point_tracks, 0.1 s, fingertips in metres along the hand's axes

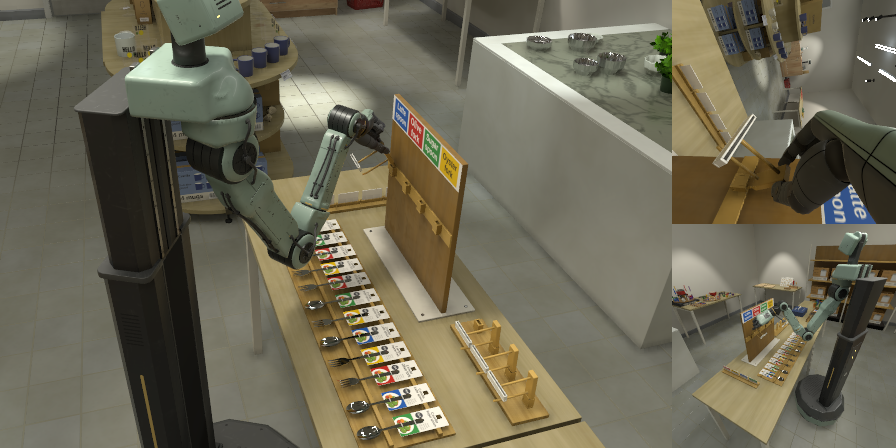R 131 -224 1892, 66 45 60, -22 -65 73, 9, tips 16 37 148, 21 77 150, 8 53 78, -13 51 69. Base. Camera 1201, 2 -83 -55
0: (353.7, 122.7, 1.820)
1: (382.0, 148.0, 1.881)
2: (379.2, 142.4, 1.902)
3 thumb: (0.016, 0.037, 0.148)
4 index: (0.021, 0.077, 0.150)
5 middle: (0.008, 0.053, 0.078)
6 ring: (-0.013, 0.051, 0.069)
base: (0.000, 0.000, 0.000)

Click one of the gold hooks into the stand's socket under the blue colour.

0: (353.8, 122.7, 1.820)
1: (381.6, 147.2, 1.885)
2: (379.6, 143.3, 1.899)
3 thumb: (0.018, 0.039, 0.148)
4 index: (0.021, 0.075, 0.150)
5 middle: (0.008, 0.052, 0.083)
6 ring: (-0.013, 0.050, 0.073)
